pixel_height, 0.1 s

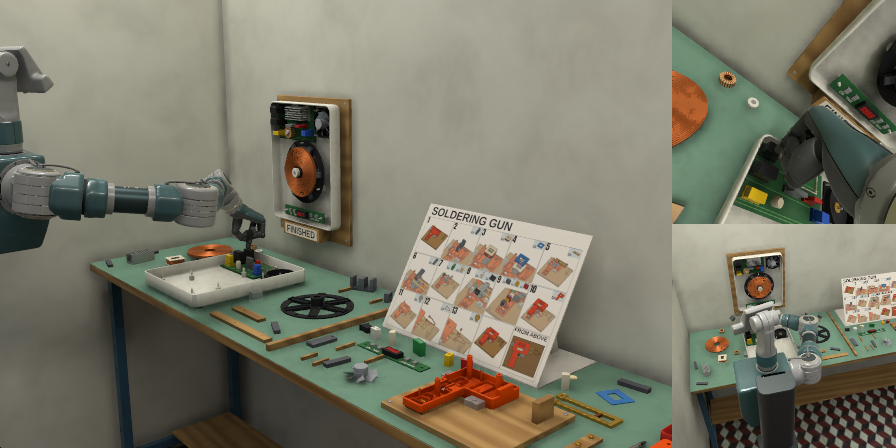R -256 542 2120, 2 100 4, 78 -3 62, 0, tips 21 43 81, 18 43 123, 6 43 75, -10 40 66, -22 39 60. Base. Camera 605, 0 22 98, 100 1 0

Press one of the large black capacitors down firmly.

R248251043497500501500t500501500i498509503m500500500r500500500l501500500 B500500500
